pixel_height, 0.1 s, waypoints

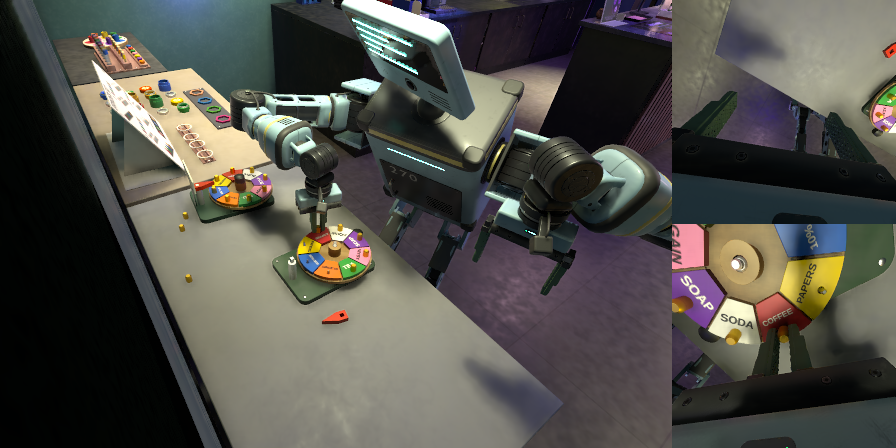R -18 675 767, 0 100 1, -94 1 -34, 13. L 330 475 442, 0 100 0, -80 0 60, 110. Base. Camera 740, 3 65 76, 100 -5 0

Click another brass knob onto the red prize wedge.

R317227061500500501493 L510269265 B500500500
